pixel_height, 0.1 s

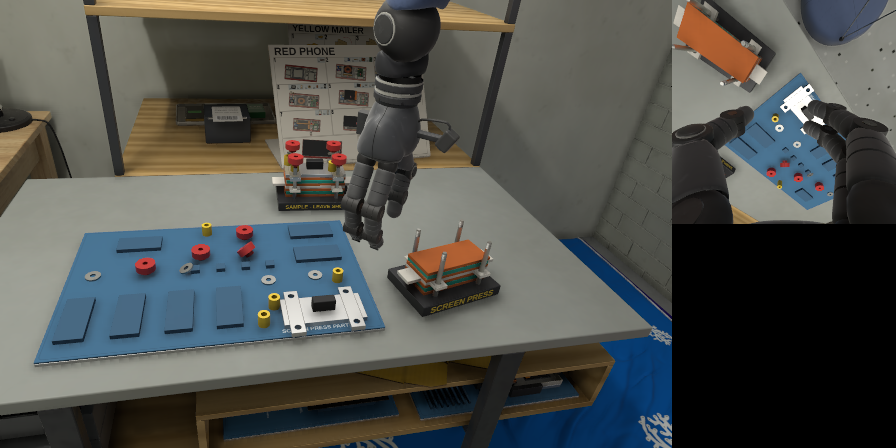R 91 357 603, 0 100 1, -51 1 -86, 69, tips 0 -52 177, 15 40 178, -15 38 178. Base. Camera 522, 4 52 85, 100 -7 0

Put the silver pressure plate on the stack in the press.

R350234148500465500478t500512500i500487500m500488500 B500500500
